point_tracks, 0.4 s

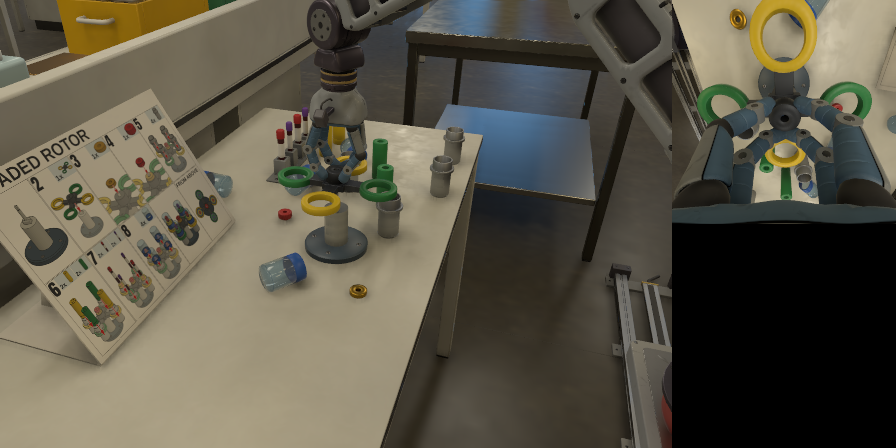R 3 -97 1002, -1 86 52, -95 -18 27, 19, tips 19 -16 146, 18 18 146, -18 4 145, -18 -2 144. Base. Camera 601, 0 -85 -52
0: (337.4, 102.9, 0.940)
1: (347.0, 170.0, 0.997)
2: (326.4, 166.7, 1.008)
3: (0.019, -0.016, 0.146)
4: (0.018, 0.018, 0.146)
5: (-0.018, 0.004, 0.145)
6: (-0.018, -0.002, 0.144)
base: (0.000, 0.000, 0.000)

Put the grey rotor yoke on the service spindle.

0: (337.3, 108.5, 0.946)
1: (342.9, 174.3, 1.004)
2: (330.3, 172.3, 1.011)
3: (0.018, 0.005, 0.136)
4: (0.019, -0.013, 0.130)
5: (-0.018, -0.023, 0.128)
6: (-0.018, 0.022, 0.128)
